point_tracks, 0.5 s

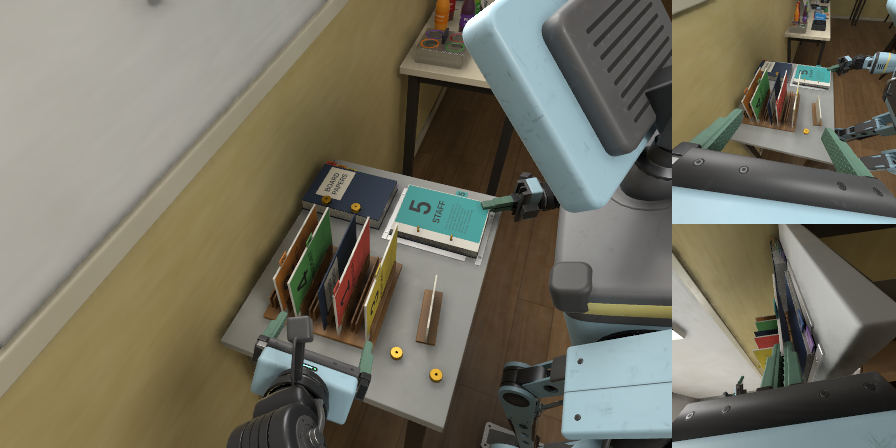R 369 -42 1156, -99 17 1, 11 57 81, 3. L -17 150 626, 18 -28 94, 95 31 -9, 110. Base. Camera 900, -6 -66 -75
0: (533.7, 197.6, 1.154)
1: (486.0, 202.9, 1.146)
2: (484.5, 208.6, 1.165)
10: (300.1, 391.4, 0.512)
11: (368.8, 352.2, 0.620)
12: (276.4, 320.0, 0.631)
base: (0.000, 0.000, 0.000)

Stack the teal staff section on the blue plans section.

0: (538.3, 197.0, 1.162)
1: (491.5, 200.3, 1.148)
2: (488.9, 209.6, 1.179)
10: (300.1, 391.5, 0.512)
11: (368.8, 352.2, 0.620)
12: (276.4, 320.1, 0.631)
